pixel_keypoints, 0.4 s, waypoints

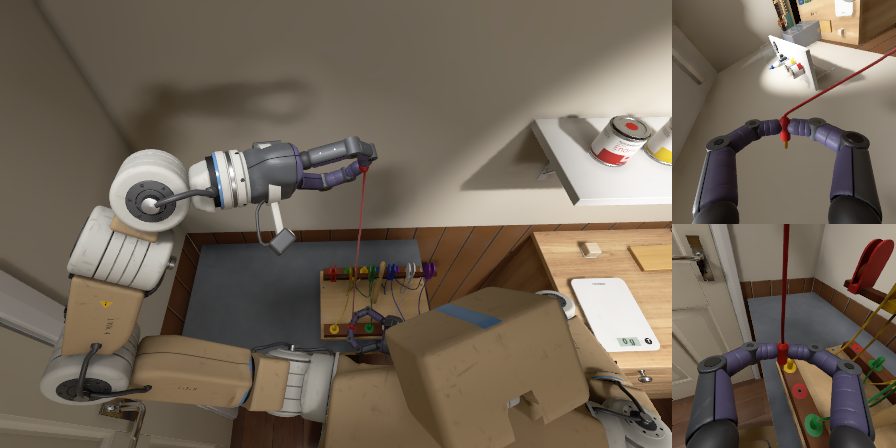R 30 260 867, -92 -7 39, 29 -78 55, 5, tips 0 -12 129, 0 9 129. L 41 -74 410, 93 -17 34, -30 23 93, 4, tips 0 11 129, 0 -9 129. Base. Camera 1012, 0 -57 -82

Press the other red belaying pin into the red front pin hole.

R557664502511655504512645499t500517489i500475482 L437435548528421534534413546t500484490i500527478 B500500500
